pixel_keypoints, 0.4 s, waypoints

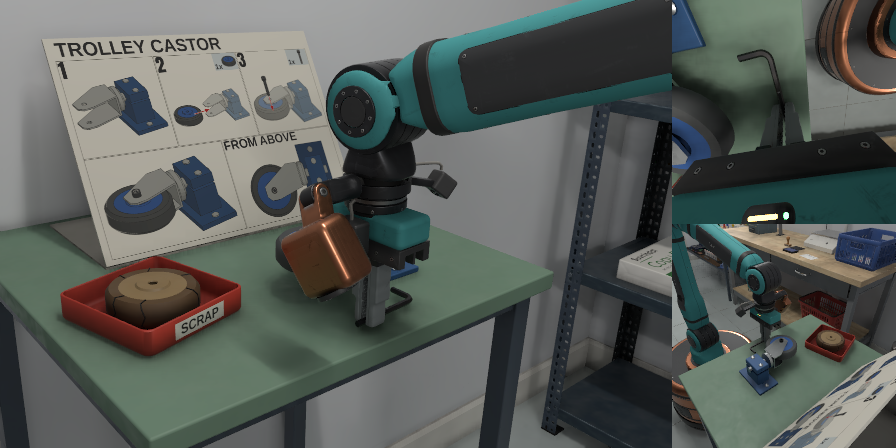R 37 94 768, -3 94 35, 70 27 -66, 6. Camera 1216, 4 -94 -34

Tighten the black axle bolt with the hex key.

R522443472530579500547583511
